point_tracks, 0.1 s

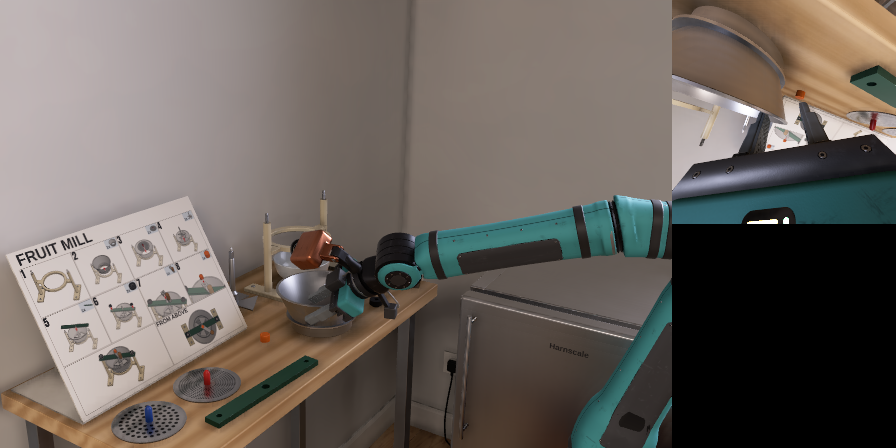R -43 166 1448, -71 44 55, -11 71 -70, 42. Camera 689, 1 -95 -31
0: (356.9, 283.1, 1.382)
1: (315.1, 294.8, 1.470)
2: (311.0, 319.7, 1.426)

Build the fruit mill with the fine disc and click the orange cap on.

0: (356.7, 284.7, 1.385)
1: (314.9, 296.3, 1.473)
2: (310.9, 321.1, 1.430)
